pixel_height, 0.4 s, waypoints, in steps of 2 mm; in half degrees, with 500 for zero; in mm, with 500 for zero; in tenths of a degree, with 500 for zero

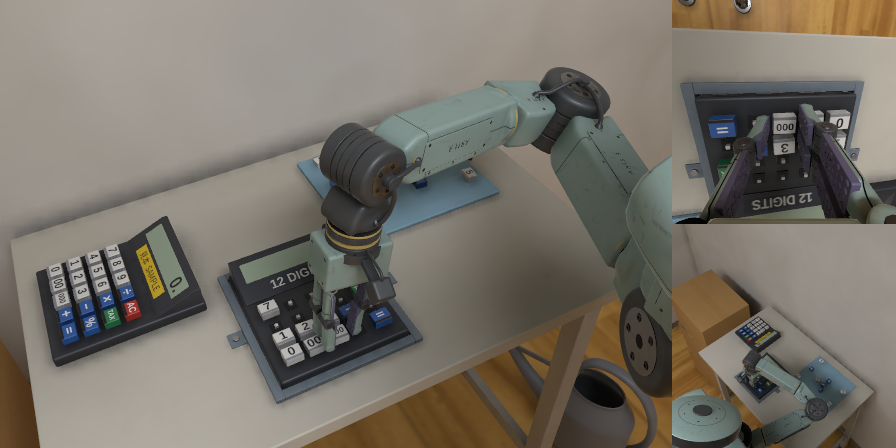R -24 642 519, -14 99 -7, -89 -15 -44, 31. Base. Camera 1510, -3 67 74, 100 4 0

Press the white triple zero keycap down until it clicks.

R340318438505500488500 B499500500
